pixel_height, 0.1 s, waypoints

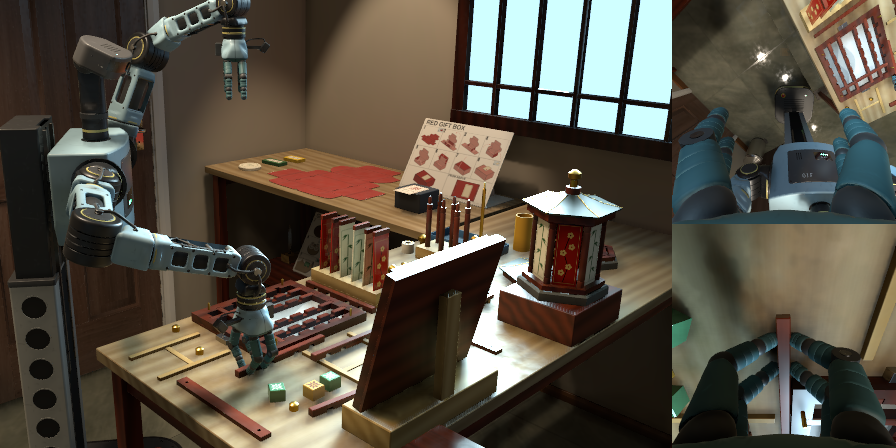R -160 749 1378, 1 100 0, -70 0 71, 8, tips 19 -13 129, 19 12 129, -19 12 129, -19 -12 130. L -259 261 1947, 0 100 0, 18 0 -98, 112, tips 19 66 131, 19 -66 131, -19 -66 131, -19 66 131. Base. Camera 765, 0 30 95, 100 -2 0

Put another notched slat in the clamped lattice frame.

R252363017500500501492t500514493i500477488m500478489r500523488 L234090504500500500500 B500500500
